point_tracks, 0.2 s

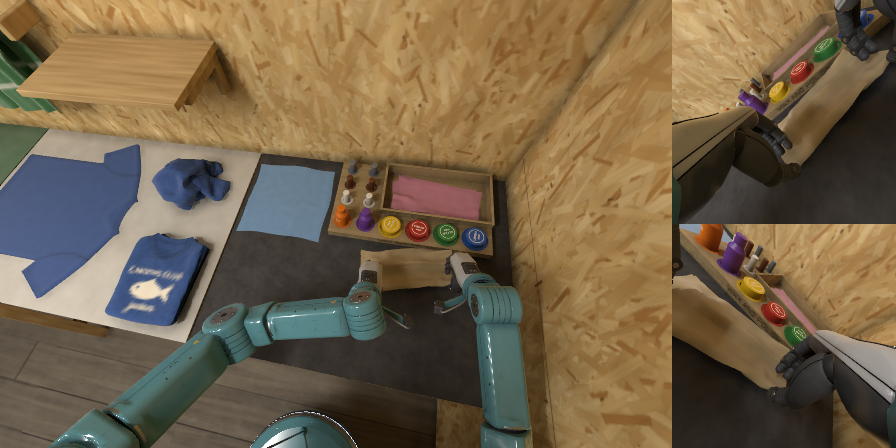R 287 136 758, 7 45 89, 9 -89 44, 24, tips 15 28 124, 21 66 125, 4 67 125. L 89 156 763, 7 44 89, -9 89 -44, 24, tips 15 -27 124, 21 -66 125, 4 -67 125. Base. Camera 781, -6 -47 -88
0: (465.5, 261.6, 0.651)
1: (450.9, 286.3, 0.748)
2: (449.6, 269.2, 0.768)
3: (0.015, 0.028, 0.124)
4: (0.021, 0.066, 0.125)
5: (0.004, 0.067, 0.125)
10: (372.5, 270.5, 0.656)
11: (370.0, 293.8, 0.754)
12: (370.7, 276.5, 0.773)
13: (0.015, -0.027, 0.124)
14: (0.021, -0.066, 0.125)
15: (0.004, -0.067, 0.125)
base: (0.000, 0.000, 0.000)

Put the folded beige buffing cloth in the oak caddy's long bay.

0: (465.2, 263.2, 0.653)
1: (450.8, 287.1, 0.752)
2: (449.4, 270.0, 0.770)
3: (0.015, 0.027, 0.124)
10: (372.6, 271.4, 0.659)
11: (370.0, 294.2, 0.757)
12: (370.6, 277.0, 0.776)
